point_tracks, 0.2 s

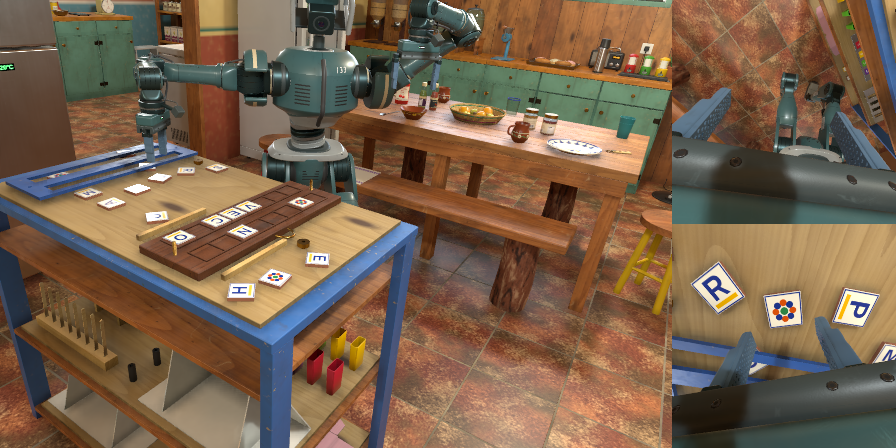R -509 -199 1407, -6 90 43, -13 42 -90, 66. L 226 -405 1441, -7 90 43, -98 3 -21, 110. Base. Camera 557, 7 -90 -43
0: (152.0, 110.9, 1.355)
1: (162.7, 148.7, 1.446)
2: (149.1, 157.6, 1.369)
10: (418.5, 40.4, 1.389)
11: (391.5, 83.2, 1.428)
12: (433.6, 84.6, 1.455)
base: (0.000, 0.000, 0.000)

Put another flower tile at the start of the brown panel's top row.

0: (153.3, 119.0, 1.364)
1: (165.0, 156.1, 1.454)
2: (149.2, 165.1, 1.378)
10: (418.5, 40.4, 1.389)
11: (391.5, 83.3, 1.428)
12: (433.6, 84.7, 1.455)
